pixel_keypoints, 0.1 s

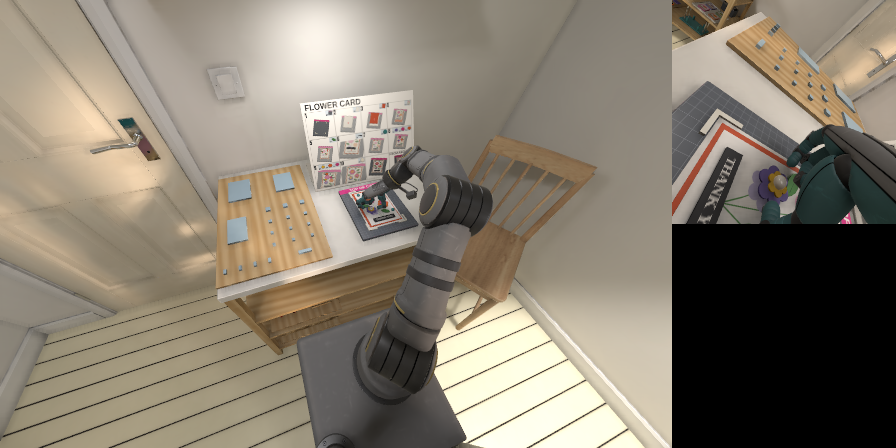R 119 -51 773, 0 64 77, -100 0 0, 26, tips 13 13 90, 13 66 91, 5 37 63. Base. Head -18 50. Camera 578, 0 -64 -77

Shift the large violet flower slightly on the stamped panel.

R538438506541478505525478505t500500500i500500500m500500500 B500500500 E501500
